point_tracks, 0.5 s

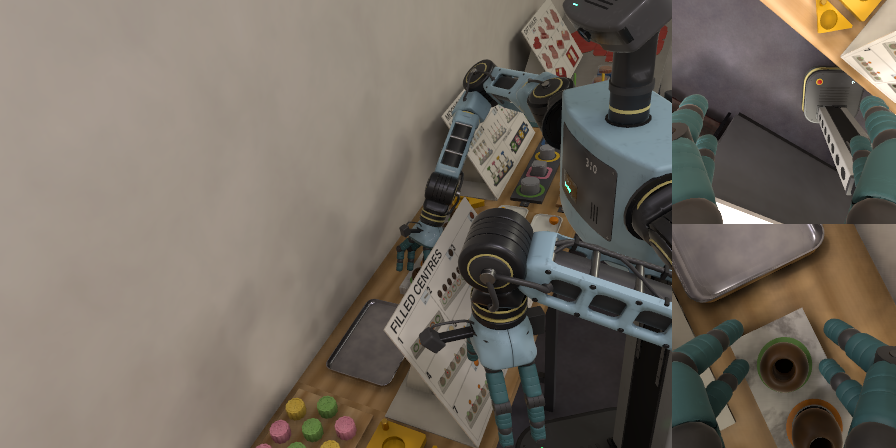R 197 121 1403, -24 93 29, -56 -38 74, 61, tips 19 -39 131, 19 38 131, -19 38 131, -19 -38 131. L 207 204 703, 20 80 56, -9 -55 83, 112, tips 19 66 131, 19 -66 131, -19 -66 131, -19 66 131. Base. Camera 1823, -19 -81 -56
0: (428.5, 227.0, 1.368)
1: (425.6, 279.2, 1.374)
2: (404.1, 264.8, 1.433)
3: (0.019, -0.039, 0.131)
4: (0.019, 0.038, 0.131)
5: (-0.019, 0.038, 0.131)
6: (-0.019, -0.038, 0.131)
10: (498.8, 319.3, 0.636)
11: (485.6, 348.9, 0.758)
12: (521.4, 433.9, 0.649)
13: (0.019, 0.066, 0.131)
14: (0.019, -0.066, 0.131)
15: (-0.019, -0.066, 0.131)
16: (-0.019, 0.066, 0.131)
base: (0.000, 0.000, 0.000)

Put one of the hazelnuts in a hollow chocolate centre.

0: (426.7, 202.4, 1.344)
1: (417.3, 252.0, 1.366)
2: (406.4, 244.2, 1.399)
3: (0.019, -0.022, 0.132)
4: (0.019, 0.020, 0.131)
5: (-0.019, 0.020, 0.131)
6: (-0.019, -0.020, 0.131)
10: (498.7, 319.2, 0.636)
11: (485.4, 348.8, 0.758)
12: (521.3, 433.8, 0.649)
